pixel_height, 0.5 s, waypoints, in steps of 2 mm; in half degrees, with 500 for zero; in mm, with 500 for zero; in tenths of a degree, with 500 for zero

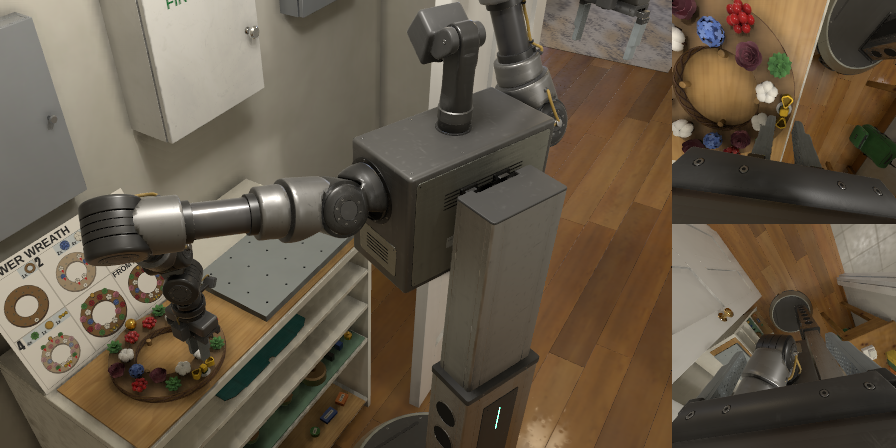R 524 545 1265, -10 99 -4, 61 3 -79, 110. L -330 1091 950, 0 100 0, 82 0 -57, 24. Base. Camera 2031, -2 62 79, 100 3 0

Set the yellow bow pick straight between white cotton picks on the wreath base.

R602042743 L206338484501500500541 B500500500
